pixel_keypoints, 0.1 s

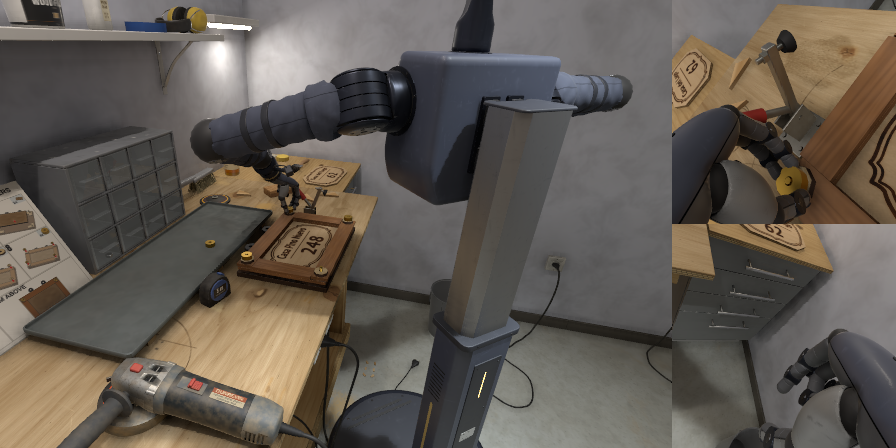R 456 -204 1396, -4 89 45, -60 -38 71, 18, tips 15 24 125, 15 69 126, 6 44 74, -9 40 66, -21 39 60. L -160 -56 1264, -4 90 44, -60 33 -73, 18, tips 20 -30 124, 23 -64 125, 6 -63 124, -10 -43 56, -22 -41 51. Base. Camera 586, 4 -89 -45

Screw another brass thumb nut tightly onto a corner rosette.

R626370500625420497615414503t500500500i500499500m500500500l500500499 L451424500447478497457471504t500502500i500498500m500498500r500500500l501500500 B500500500
